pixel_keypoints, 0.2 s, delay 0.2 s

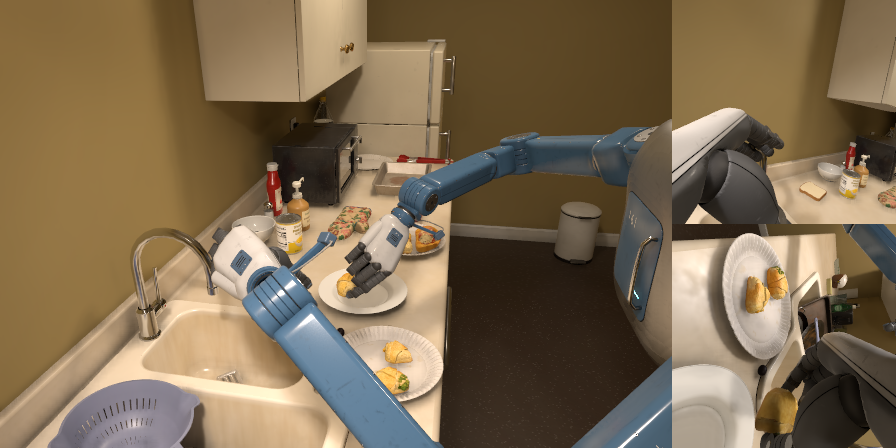R 50 152 1285, -63 61 48, -20 47 -86, 35, tips 22 27 177, 21 106 178, 9 62 104, -14 58 92, -30 55 83. L -126 66 972, 17 16 97, 81 54 -23, 136, tips 21 15 175, 30 -148 177, 6 -149 178, -18 -150 173, -40 -147 146. Camera 759, -3 -91 -40

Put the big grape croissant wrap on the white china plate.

R543523566516554562512569570t500502500i500498500m500500500r500500501l500500500 L414539500466583500404517500
